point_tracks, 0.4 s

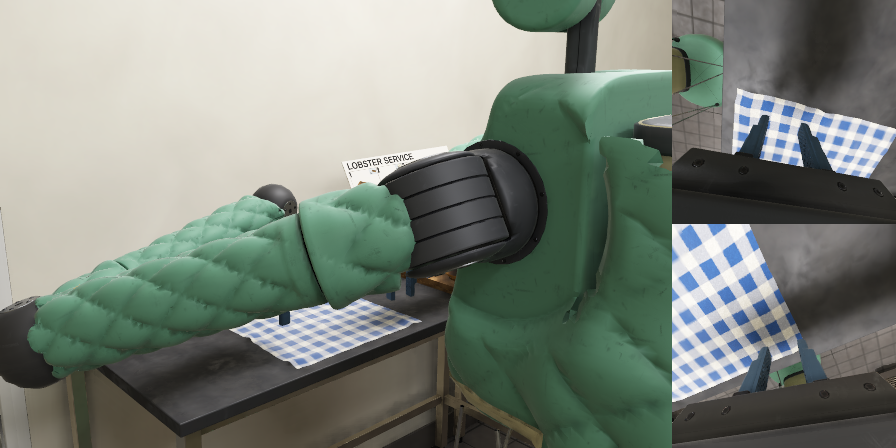R 136 143 1499, 1 97 26, 88 -13 46, 38. L -113 172 1350, 1 97 25, -65 -19 73, 41. Base. Camera 583, -1 -97 -25
0: (400.6, 236.3, 1.468)
1: (388.0, 293.3, 1.486)
2: (410.9, 288.6, 1.512)
10: (273.6, 253.1, 1.320)
11: (266.0, 309.1, 1.372)
12: (285.1, 318.1, 1.327)
base: (0.000, 0.000, 0.000)

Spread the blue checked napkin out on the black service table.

0: (390.8, 229.8, 1.488)
1: (377.1, 284.9, 1.514)
2: (403.2, 283.0, 1.524)
10: (253.7, 235.8, 1.367)
11: (247.0, 290.6, 1.419)
12: (264.9, 298.7, 1.375)
